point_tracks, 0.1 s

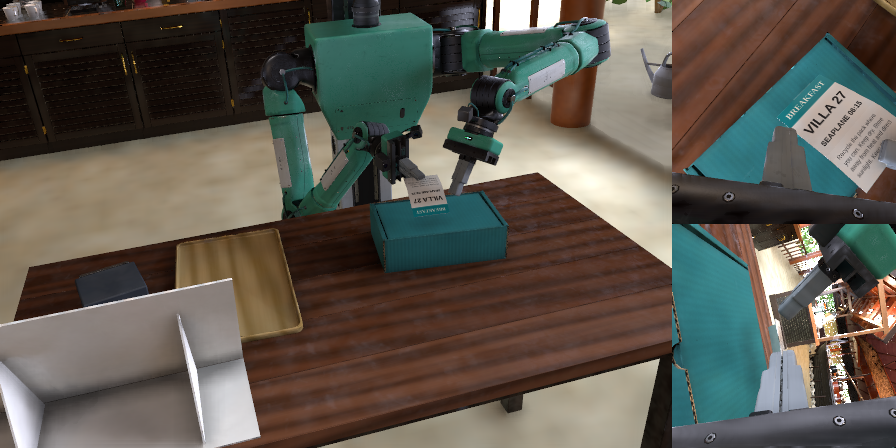R 181 -103 1417, 46 53 -71, -7 -78 -62, 0. L 250 -73 1350, -35 93 10, -66 -32 68, 0. Base. Camera 749, -7 -88 -48
0: (388.8, 151.8, 1.503)
1: (417.3, 180.0, 1.423)
2: (417.4, 172.4, 1.411)
10: (476.1, 134.2, 1.338)
11: (450.9, 187.0, 1.357)
12: (458.4, 189.7, 1.344)
base: (0.000, 0.000, 0.000)

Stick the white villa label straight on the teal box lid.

0: (388.3, 152.7, 1.503)
1: (416.8, 180.9, 1.424)
2: (416.9, 173.4, 1.411)
10: (476.2, 134.1, 1.338)
11: (451.0, 186.9, 1.357)
12: (458.5, 189.6, 1.343)
